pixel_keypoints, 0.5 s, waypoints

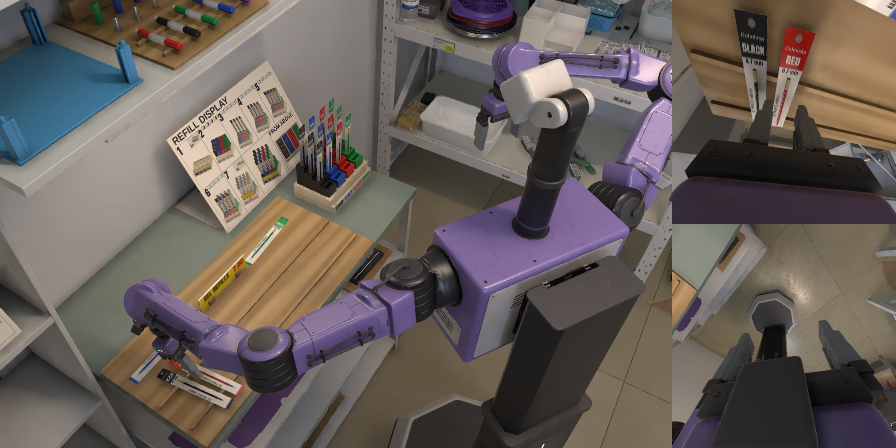R 387 -208 1508, 1 68 73, 90 -32 29, 94. L -296 309 1381, 39 75 53, 44 -66 61, 32. Base. Camera 1265, -1 -68 -73

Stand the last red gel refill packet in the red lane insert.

R669307500 L338663512373702511360730511 B500500500
